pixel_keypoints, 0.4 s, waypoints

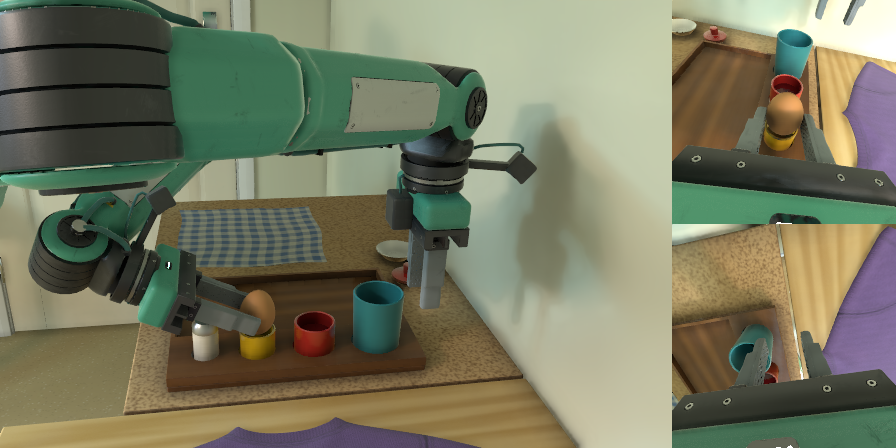R 98 70 705, -2 92 39, 18 39 -90, 39. L -106 105 745, 87 36 34, 19 39 -90, 41. Base. Camera 462, 3 -92 -39

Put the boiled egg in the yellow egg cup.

R595442501578574501594612500 L313593507411661508409625502 B500500500
